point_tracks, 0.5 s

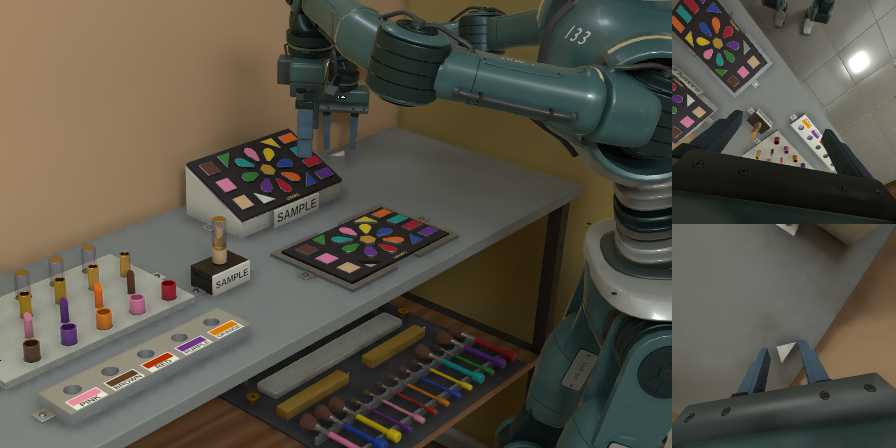R 7 -167 2261, -4 91 41, -100 -5 1, 41. L -40 -130 1586, -4 91 42, -6 42 -91, 110. Base. Camera 1672, 3 -91 -42
0: (341.0, 86.0, 2.212)
1: (353.2, 142.8, 2.261)
2: (323.9, 141.4, 2.262)
10: (309.5, 52.5, 1.536)
11: (303.5, 149.2, 1.527)
12: (311.0, 118.4, 1.645)
base: (0.000, 0.000, 0.000)

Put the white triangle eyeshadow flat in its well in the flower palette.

0: (339.9, 90.5, 2.218)
1: (352.0, 146.7, 2.268)
2: (322.7, 145.5, 2.268)
10: (309.6, 52.5, 1.536)
11: (303.6, 149.2, 1.527)
12: (311.0, 118.4, 1.645)
